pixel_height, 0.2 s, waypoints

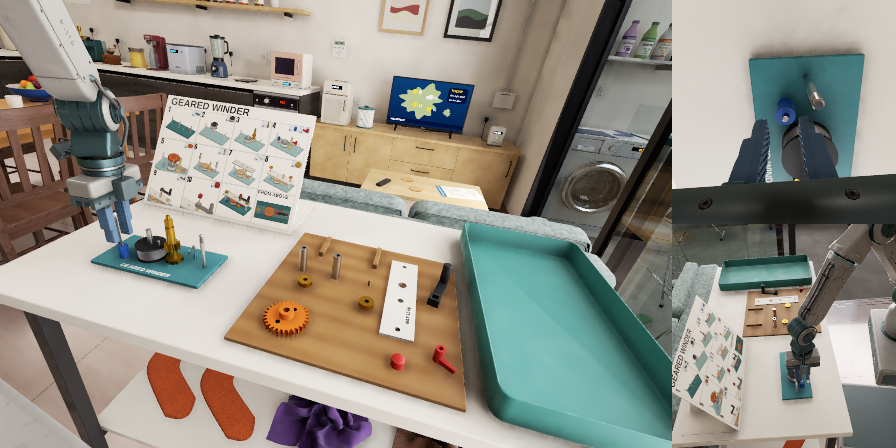R -383 339 546, 0 100 0, 19 0 98, 24. Camera 406, 4 46 89, 100 -10 0

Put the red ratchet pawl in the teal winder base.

R123224094500503500500
